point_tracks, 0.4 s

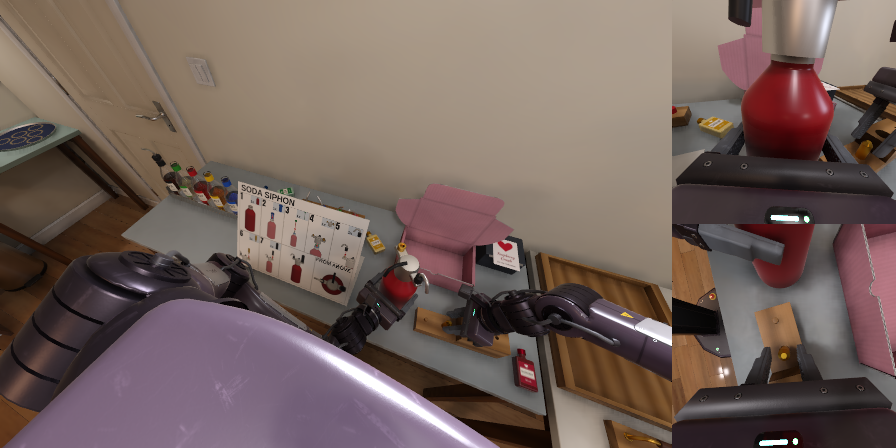R 316 271 618, -29 45 84, 50 -68 54, 36. L 181 176 647, 72 -42 55, 68 58 -45, 93. Base. Camera 726, 0 -62 -79
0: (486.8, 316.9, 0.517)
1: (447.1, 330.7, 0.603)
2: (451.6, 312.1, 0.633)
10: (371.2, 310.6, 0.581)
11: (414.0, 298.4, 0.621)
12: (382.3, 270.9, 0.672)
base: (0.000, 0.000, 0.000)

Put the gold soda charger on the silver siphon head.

0: (484.5, 319.1, 0.525)
1: (445.6, 331.9, 0.612)
2: (450.0, 313.8, 0.641)
10: (371.2, 310.5, 0.581)
11: (412.6, 297.0, 0.623)
12: (383.7, 271.9, 0.670)
